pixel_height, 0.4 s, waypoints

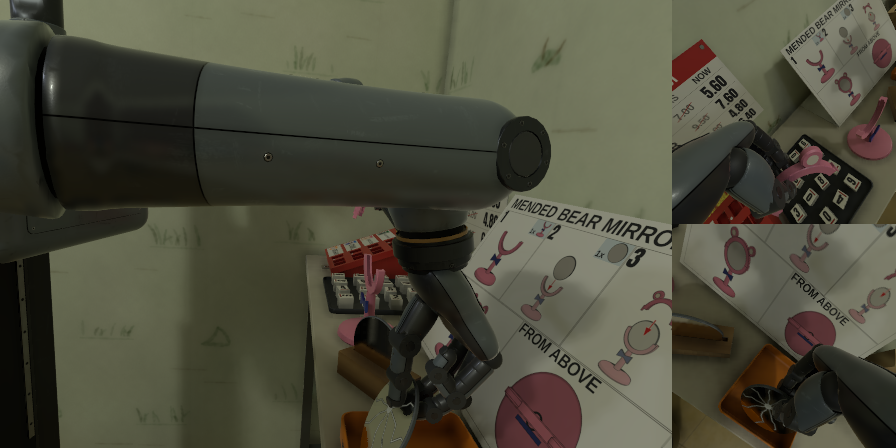R 83 217 337, -42 91 -4, 90 42 9, 0, tips 17 38 123, 24 55 124, 6 54 124, -13 42 57. L 70 73 854, -20 98 -7, -96 -18 21, 5, tips 17 -35 122, 24 -57 124, 6 -57 124, -14 -43 56. Base. Camera 309, 1 17 99, 100 -7 0

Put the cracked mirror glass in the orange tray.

R401408078500500500500t500501500i500500500m500500500r500501499 L365192235500500499495t505468484i498519492m500517491r500500500 B500500500
